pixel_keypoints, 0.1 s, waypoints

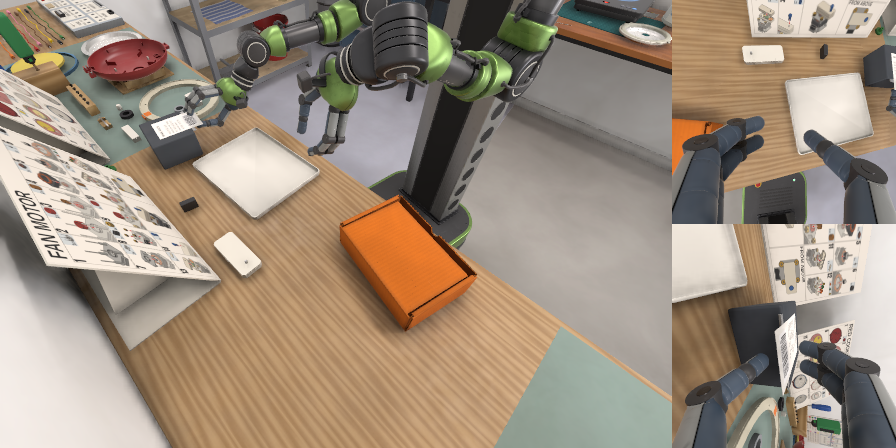R -379 -292 849, -78 61 -15, -19 -46 -87, 33, tips 0 -25 145, 12 25 146, -12 24 146. L -49 -165 598, -45 60 66, -51 -78 36, 43, tips 0 30 145, 12 -29 147, -12 -29 147. Base. Camera 1391, 1 -59 -80

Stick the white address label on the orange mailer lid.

R397303500365347496356329505t500504500i500494500m500496500 L502286500466353501483389498t500500500i500500500m500500500 B500500500
